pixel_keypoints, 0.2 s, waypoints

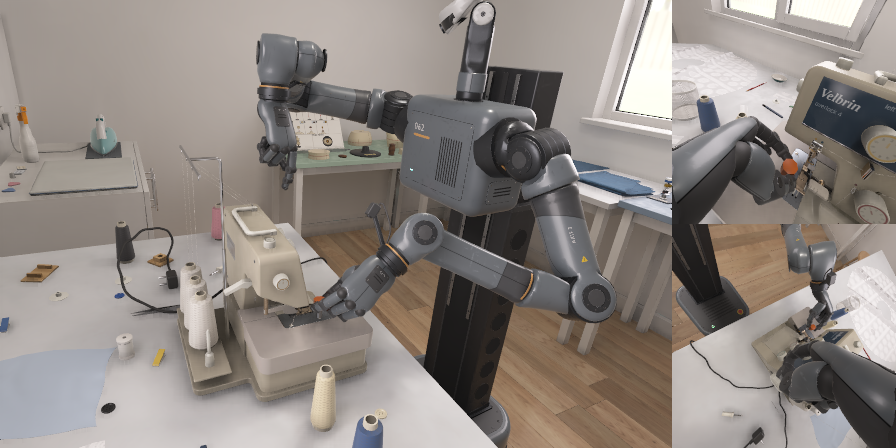R -147 -130 929, -49 61 62, 50 78 -37, 0, tips 35 77 95, 30 110 121, 6 40 65, -13 38 60. L -24 147 797, -69 47 55, 32 -48 82, 6, tips 16 -31 123, 25 -62 125, 6 -45 64, -14 -43 56. Base. Camera 1312, 6 -92 -38

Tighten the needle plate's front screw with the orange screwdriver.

R455346500t500500500i500500500m500500500r500500500 L536580491489616481486627487t503488497i499511497m500500500r500500500 B500500500
